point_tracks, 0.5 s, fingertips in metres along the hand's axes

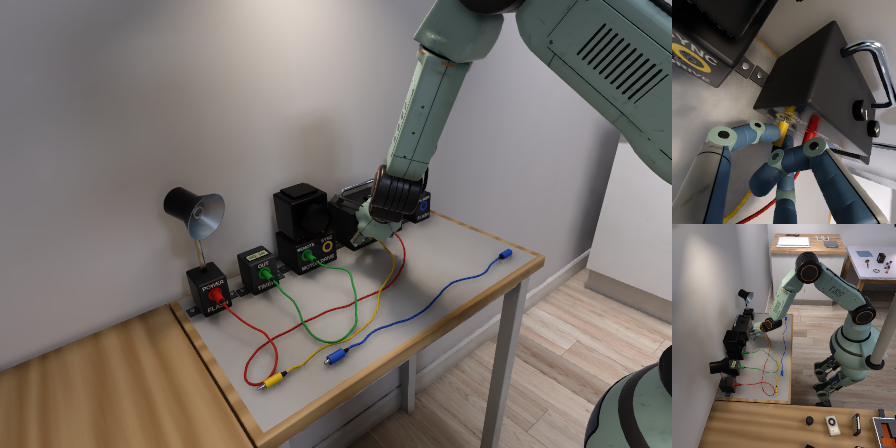R 76 19 925, -10 31 95, 75 -61 28, 14, tips 0 -13 139, -18 -11 95, -7 7 147. Base. Camera 494, -6 -89 -46
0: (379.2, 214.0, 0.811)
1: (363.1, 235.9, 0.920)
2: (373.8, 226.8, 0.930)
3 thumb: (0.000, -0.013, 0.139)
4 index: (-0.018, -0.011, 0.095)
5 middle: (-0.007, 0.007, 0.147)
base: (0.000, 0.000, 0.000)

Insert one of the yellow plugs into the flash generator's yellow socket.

0: (378.2, 213.4, 0.815)
1: (361.7, 235.6, 0.924)
2: (373.5, 225.7, 0.934)
3 thumb: (0.000, -0.028, 0.141)
4 index: (-0.017, -0.011, 0.095)
5 middle: (-0.017, 0.012, 0.147)
